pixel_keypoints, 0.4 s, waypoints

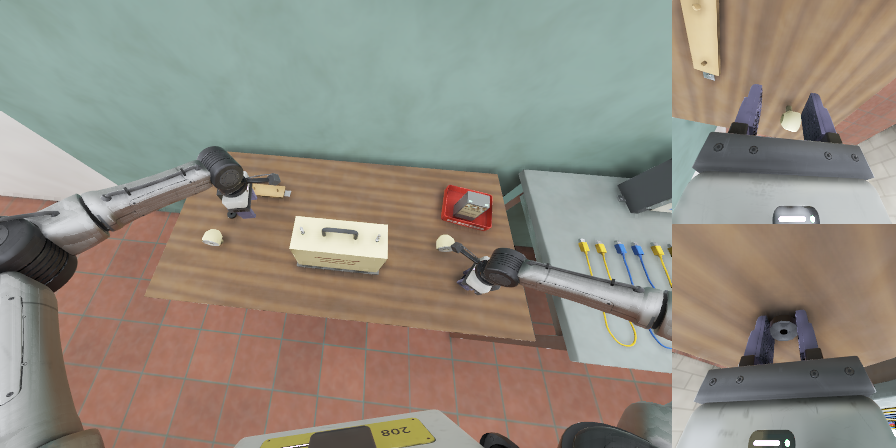R 418 178 711, 0 41 91, 65 -69 31, 30. L -256 -53 658, 0 41 91, 8 91 -41, 50. Base. Head -7 66. Camera 737, 0 -41 -91

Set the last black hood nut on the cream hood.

R653570500628585506631578494 L374448695391490669392463662 B500500500
